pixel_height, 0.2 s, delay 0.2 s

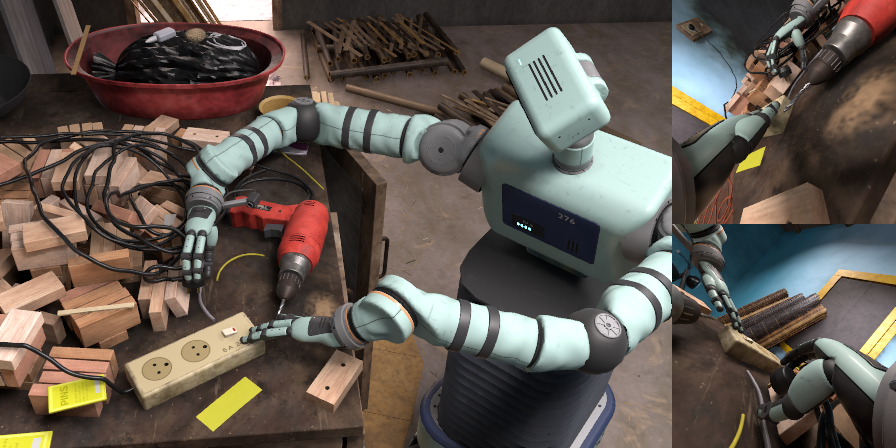R -199 819 854, 1 77 -64, -14 -63 -76, 58, tips 13 4 104, 18 75 105, 4 76 105. L -32 855 709, -20 98 4, 96 21 -19, 25, tips 47 -87 63, 23 -120 81, 4 -129 86. Camera 861, 2 64 77, 100 -2 0

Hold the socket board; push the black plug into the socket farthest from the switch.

R197273043503497495490t500507500i500492500m500500501 L300360003500500498496t500500499i500501501m502507507
